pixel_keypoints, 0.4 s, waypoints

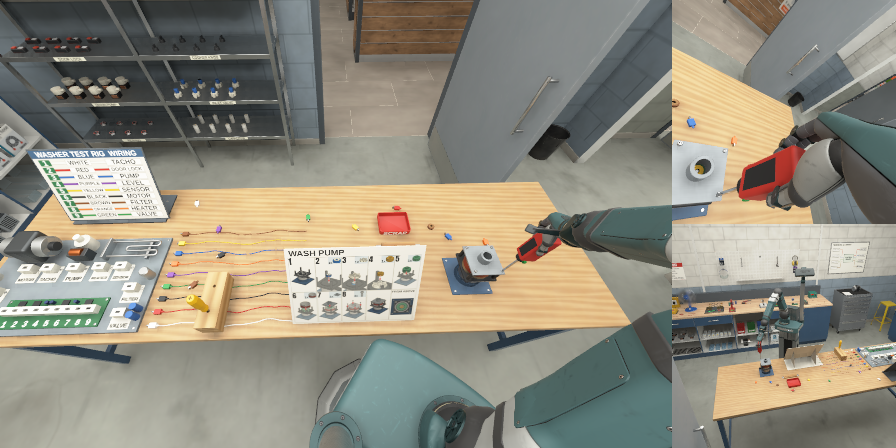R 547 50 678, 9 59 80, 55 -70 45, 37, tips 6 20 126, 24 68 124, 6 77 124. Base. Head 35 56. Camera 915, 0 -56 -83

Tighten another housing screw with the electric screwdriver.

R728489515697538518700521508t505537490i498484495m498478493 E500500
